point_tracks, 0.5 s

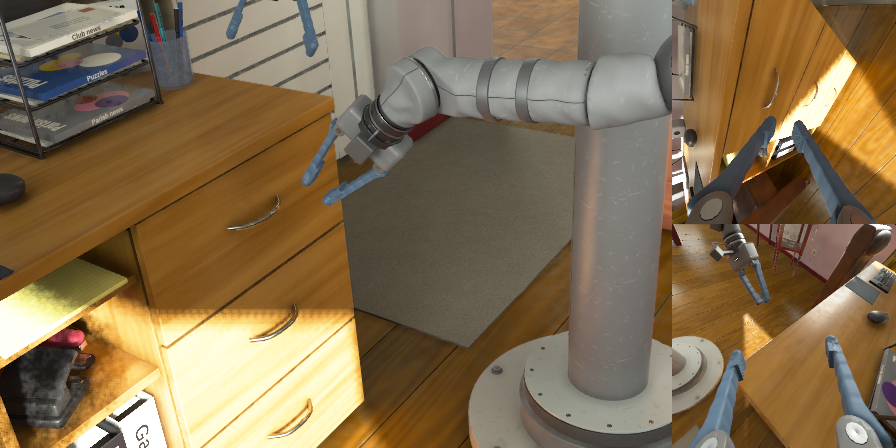R -107 -314 1450, -2 91 -42, -94 -15 -29, 124. L -20 -58 1275, -52 48 70, 73 68 7, 26. Camera 750, -11 -87 -48
0: (275.1, -18.6, 1.500)
1: (312.3, 46.5, 1.471)
2: (230.2, 28.2, 1.429)
10: (365.9, 139.6, 1.190)
11: (333.0, 194.5, 1.276)
12: (310.6, 173.4, 1.273)

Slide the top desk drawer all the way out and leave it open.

0: (275.1, -18.5, 1.500)
1: (312.2, 46.5, 1.471)
2: (230.2, 28.2, 1.429)
10: (318.2, 160.3, 1.290)
11: (286.7, 212.8, 1.368)
12: (268.8, 190.7, 1.371)
